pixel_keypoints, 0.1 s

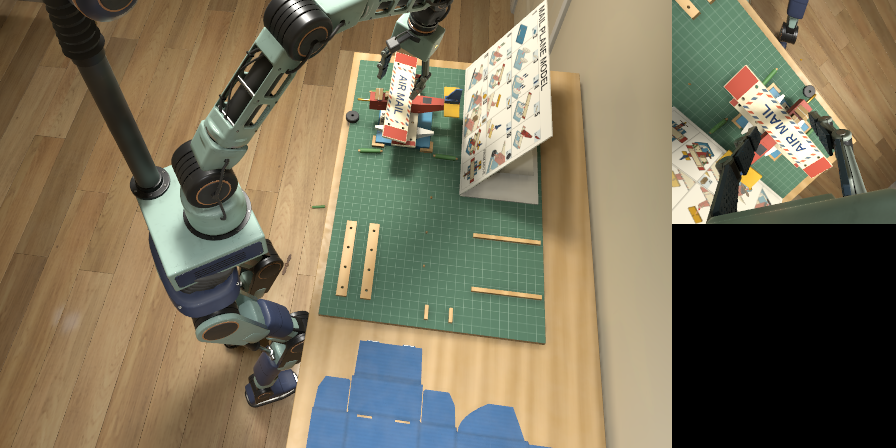R 151 -341 1485, -18 46 87, -82 -56 13, 80. Base. Camera 2176, -1 -50 -87

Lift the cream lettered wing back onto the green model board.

R583244507585308511546282500 B500500500
